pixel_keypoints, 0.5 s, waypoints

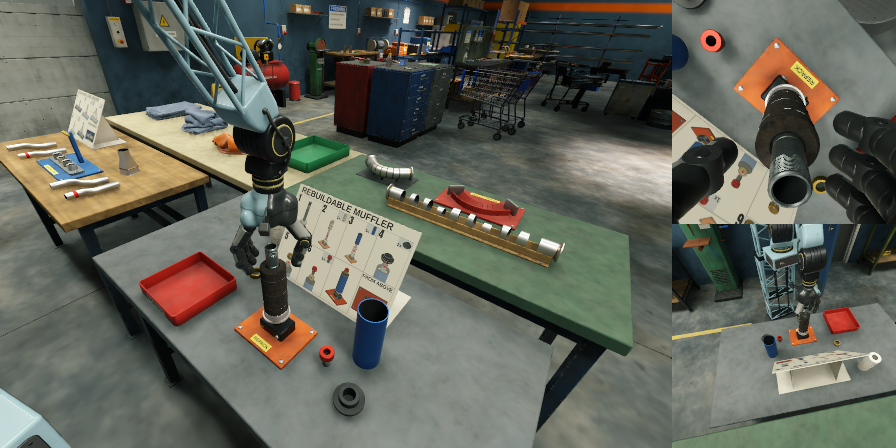R -141 76 701, -5 84 54, -100 -3 -5, 77, tips 0 -51 176, 30 49 178, 0 49 178, -30 49 178. Base. Camera 702, 4 -84 -54

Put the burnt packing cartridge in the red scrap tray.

R435497521458563519419561520t500500500i500500500m500500500r500500500 B500500500
